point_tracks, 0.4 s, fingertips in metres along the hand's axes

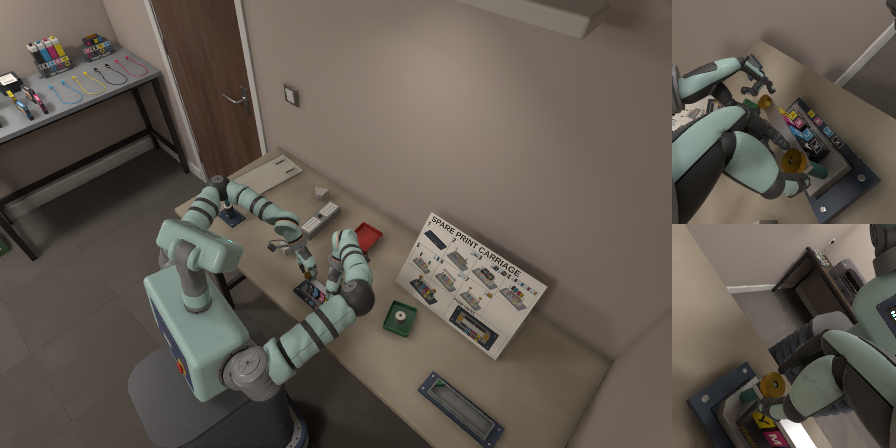R -4 242 1417, 1 67 74, -48 66 -58, 21, tips 13 16 105, 13 62 105, 5 37 62. L -96 174 1480, 1 67 75, -72 -51 47, 21, tips 13 -16 104, 13 -63 105, 5 -36 62. Base. Camera 1314, -1 -67 -74
0: (333.2, 275.0, 1.328)
1: (336.7, 291.3, 1.429)
2: (330.8, 300.5, 1.405)
3 thumb: (0.013, 0.016, 0.105)
4 index: (0.013, 0.062, 0.105)
5 middle: (0.005, 0.037, 0.062)
10: (304.9, 252.0, 1.391)
11: (303.2, 270.0, 1.490)
12: (311.3, 276.6, 1.471)
13 thumb: (0.013, -0.016, 0.104)
14 index: (0.013, -0.063, 0.105)
15 middle: (0.005, -0.036, 0.062)
base: (0.000, 0.000, 0.000)

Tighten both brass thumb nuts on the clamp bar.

0: (333.4, 275.0, 1.329)
1: (336.3, 292.2, 1.427)
2: (331.6, 299.5, 1.409)
3 thumb: (0.013, 0.023, 0.105)
4 index: (0.013, 0.057, 0.105)
10: (305.0, 252.0, 1.391)
11: (303.9, 270.6, 1.488)
12: (310.7, 276.0, 1.472)
13 thumb: (0.013, -0.021, 0.104)
14 index: (0.013, -0.058, 0.105)
15 middle: (0.005, -0.037, 0.062)
